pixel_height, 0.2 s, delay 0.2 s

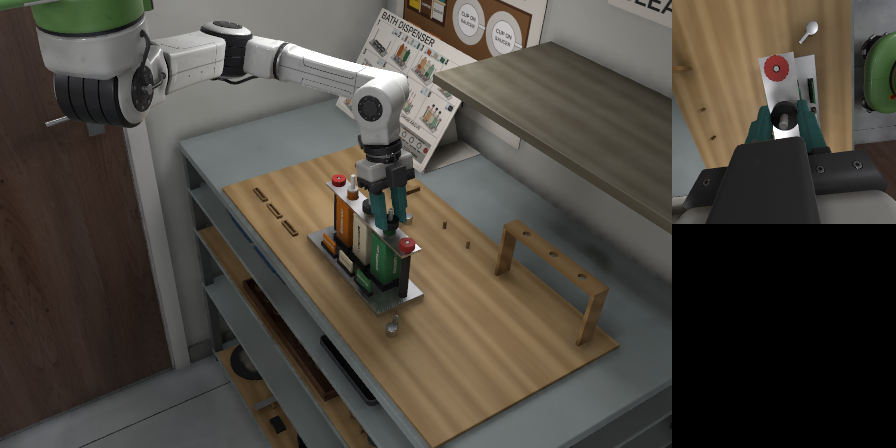R 106 774 1019, 14 97 -22, -85 1 -52, 33. Base. Camera 950, 0 61 79, 100 0 0

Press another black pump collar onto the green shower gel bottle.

R389221167500500500489 B500500500
